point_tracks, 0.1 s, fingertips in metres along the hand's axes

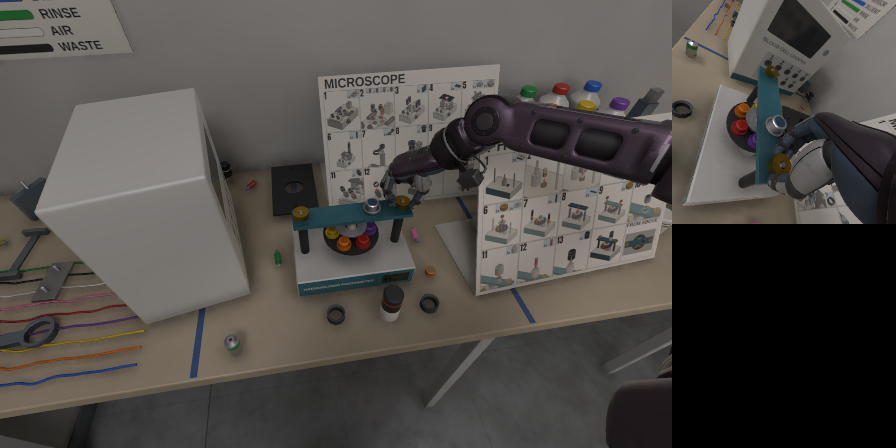R 119 -40 576, 0 67 74, -92 -29 26, 20, tips 10 22 104, 21 53 105, 5 56 105, -8 34 49, -18 34 44. Base. Head -12 48. Camera 564, 0 -67 -74
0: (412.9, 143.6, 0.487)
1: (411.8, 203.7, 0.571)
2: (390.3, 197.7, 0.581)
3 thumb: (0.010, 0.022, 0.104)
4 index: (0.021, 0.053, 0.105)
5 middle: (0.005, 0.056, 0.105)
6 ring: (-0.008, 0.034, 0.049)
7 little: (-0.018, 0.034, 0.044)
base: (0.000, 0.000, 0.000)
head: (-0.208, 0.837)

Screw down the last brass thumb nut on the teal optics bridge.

0: (413.4, 143.1, 0.489)
1: (407.5, 203.0, 0.572)
2: (395.3, 197.3, 0.582)
3 thumb: (0.016, 0.043, 0.097)
4 index: (0.019, 0.043, 0.102)
5 middle: (0.005, 0.045, 0.101)
6 ring: (-0.008, 0.034, 0.048)
7 little: (-0.018, 0.033, 0.043)
